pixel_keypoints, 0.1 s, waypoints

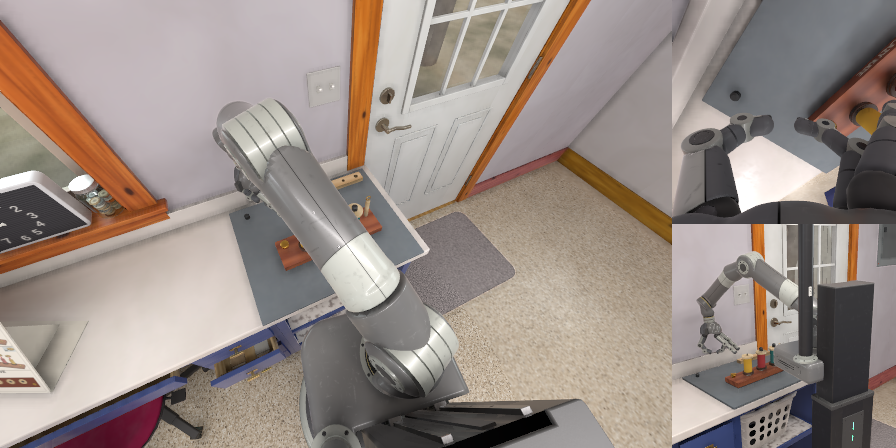R -262 -76 946, 7 59 80, 90 32 -31, 25, tips 0 -25 158, 30 124 157, 0 23 160, -30 125 156. Base. Head -15 56. Camera 1662, 0 -57 -82

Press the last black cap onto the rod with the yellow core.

R409438540416469536423475539t500500499i500500500m500501500r500500500 B500500500 E501500
